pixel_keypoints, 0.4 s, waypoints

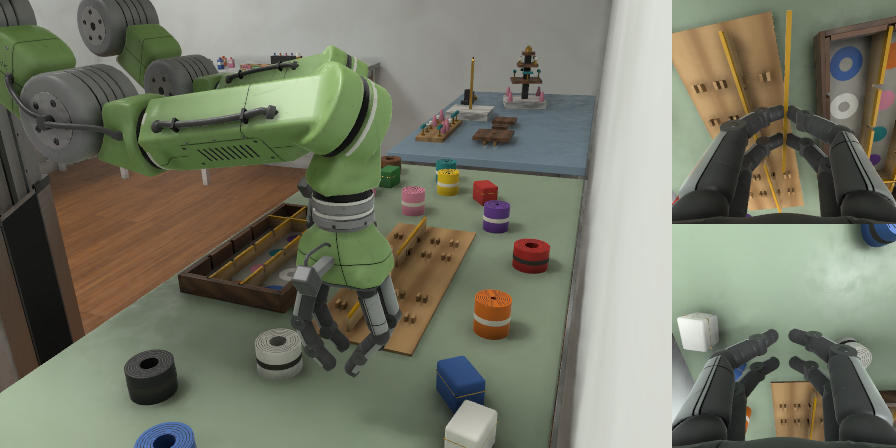R 12 135 610, 3 93 37, -91 -13 39, 10, tips 19 -13 146, 18 13 146, -18 13 146, -18 -14 146. L 10 39 873, 4 93 37, -82 -18 54, 0, tips 18 8 146, 18 -5 146, -18 -5 146, -18 8 145. Base. Camera 439, -3 -93 -38

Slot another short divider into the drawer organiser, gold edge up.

R513513586529659579502651580t500501500i500499500m500500500r500500500 L486418525486525526494531522t500468478i500543464m500542465r500459467 B500500500
